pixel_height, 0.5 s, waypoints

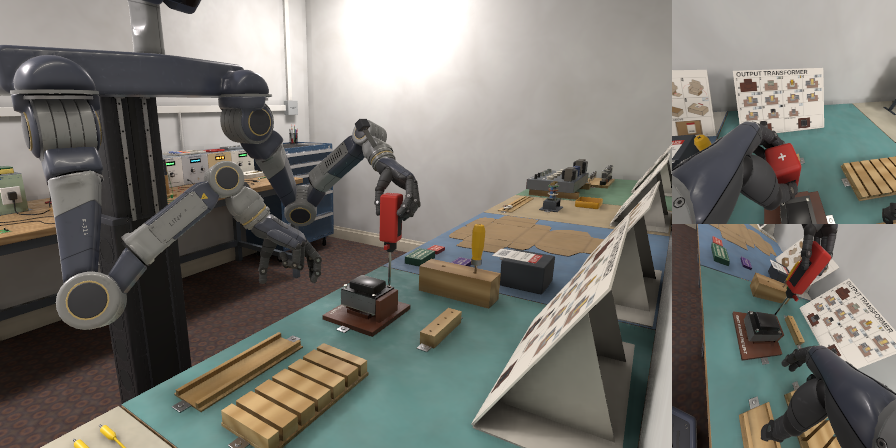R -104 336 858, -1 100 1, 99 0 13, 88, tips 15 -5 124, 24 98 125, 6 99 126, -10 41 66, -21 39 59. L 121 224 964, -28 80 -53, -88 1 47, 36, tips 12 -19 124, 21 -70 125, 5 -70 126, -12 -70 121, -28 -66 109. Base. Camera 479, 0 25 97, 100 2 0

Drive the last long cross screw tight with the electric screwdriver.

R287275143500500500501t500499500i500500500m501500500r500500500l501500499 L391208259499494498484t502466490i500517496m500511496r500507498l500499500 B500500500
